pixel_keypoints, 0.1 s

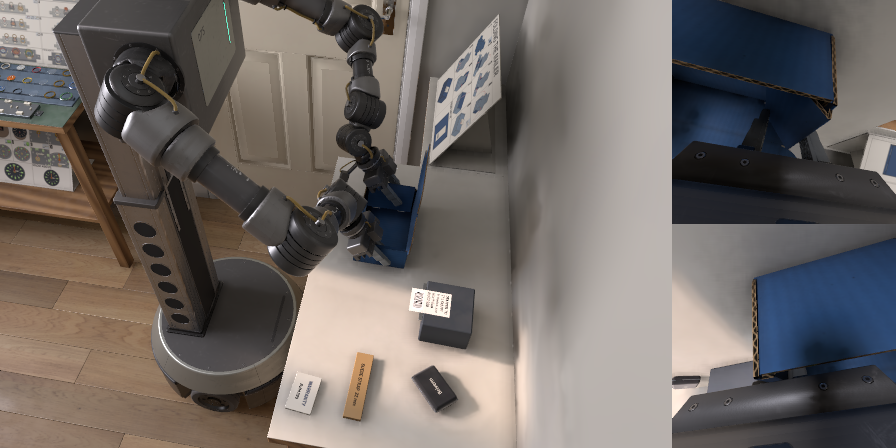R 124 85 1412, 60 61 52, 21 -75 63, 10. L 167 -77 1516, 59 64 49, 22 -71 67, 39. Base. Camera 1156, 0 -65 -76

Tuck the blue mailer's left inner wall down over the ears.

R521507502548555503549545500 L535415508562447506560467511 B500500500
